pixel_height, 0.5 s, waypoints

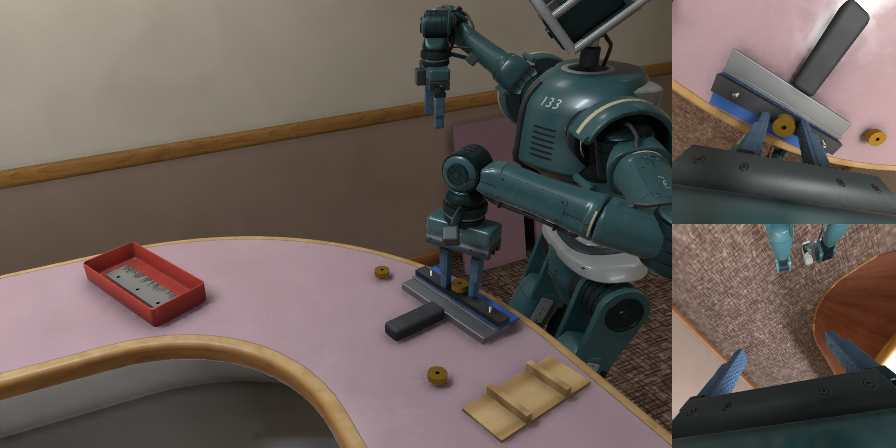R 214 413 1365, 0 100 0, 5 0 -100, 110. L 183 545 834, -1 100 0, -79 0 61, 40. Base. Camera 590, -2 45 89, 100 5 0

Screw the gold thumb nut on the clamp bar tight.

L459283046501399499484
